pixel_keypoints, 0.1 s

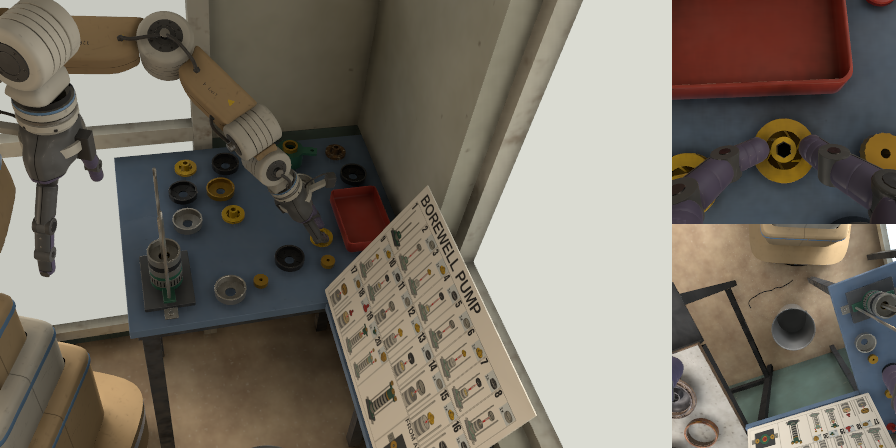R -306 -11 817, -12 66 74, 14 -73 67, 126, tips 0 -74 146, 0 74 147. L -30 12 1397, 39 51 77, 26 74 -62, 19, tips 0 18 146, 0 -18 147. Base. Camera 1080, 11 -66 -75

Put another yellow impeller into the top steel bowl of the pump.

R219370500212557500261421500 L458462502486519503482502500t500495500i500505500
